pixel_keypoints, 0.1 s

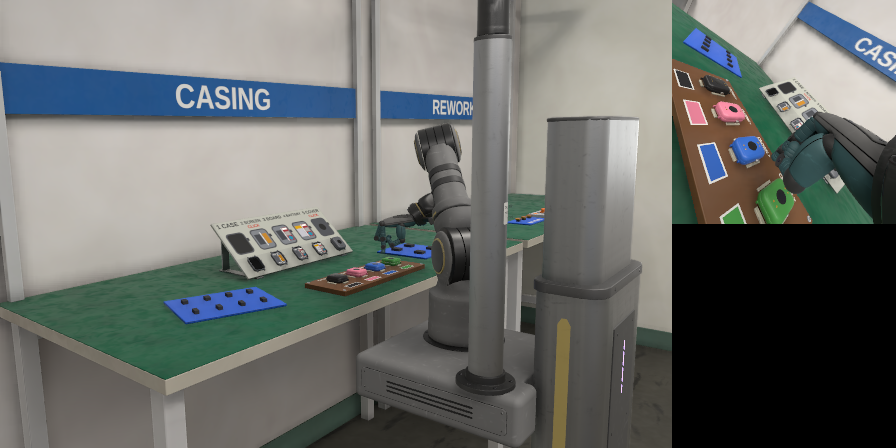R 124 69 1524, -33 94 12, -93 -34 12, 0, tips 18 37 68, 15 38 104, 5 37 62. Base. Camera 364, -2 -99 -15

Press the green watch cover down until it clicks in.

R569477519557541519550537519t500500500i500502500m500500500 B500500500
